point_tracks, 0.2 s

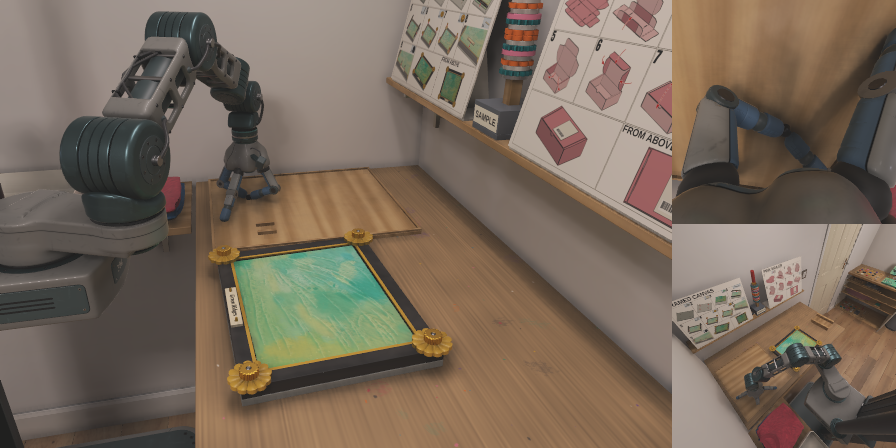R -211 -51 1300, -1 90 43, -96 -13 25, 9, tips 0 -13 127, 129 0 133, 0 15 127, -130 0 132. Base. Camera 520, 1 -90 -44
0: (245.4, 155.4, 1.248)
1: (254.2, 203.0, 1.297)
2: (243.3, 201.6, 1.304)
3: (0.000, -0.013, 0.127)
4: (0.129, 0.000, 0.133)
5: (0.000, 0.015, 0.127)
6: (-0.130, 0.000, 0.132)
base: (0.000, 0.000, 0.000)

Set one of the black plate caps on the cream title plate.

0: (245.2, 158.2, 1.246)
1: (253.2, 205.5, 1.296)
2: (244.0, 204.3, 1.302)
3: (0.000, -0.012, 0.126)
4: (0.122, 0.000, 0.140)
5: (0.000, 0.012, 0.125)
6: (-0.123, 0.000, 0.139)
